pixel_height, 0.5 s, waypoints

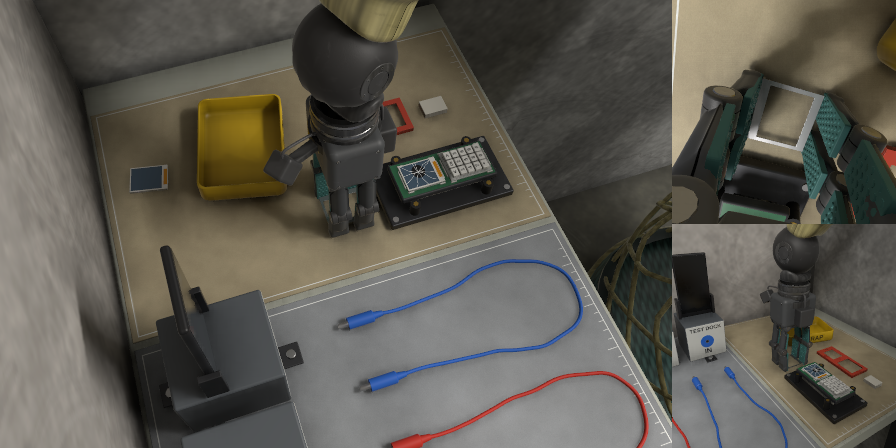R 5 638 385, 0 100 -1, -31 1 95, 41. Base. Camera 656, -1 87 49, 100 1 0

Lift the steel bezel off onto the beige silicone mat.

R343202016500500500512 B500500500
